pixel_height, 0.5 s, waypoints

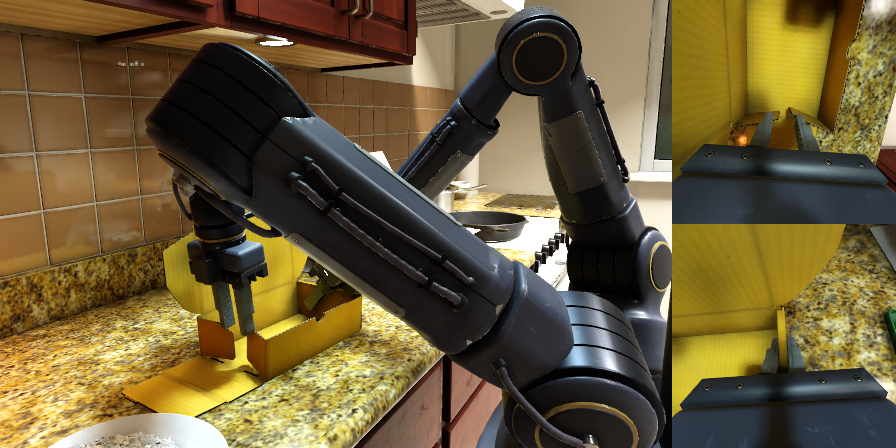R -44 306 886, -53 74 41, 61 0 79, 9. L -148 273 705, 8 99 11, 79 1 -62, 31. Base. Camera 341, 0 19 98, 100 2 0

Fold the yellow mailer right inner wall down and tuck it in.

R314306023500500499497 L235327060499500499503 B500500500
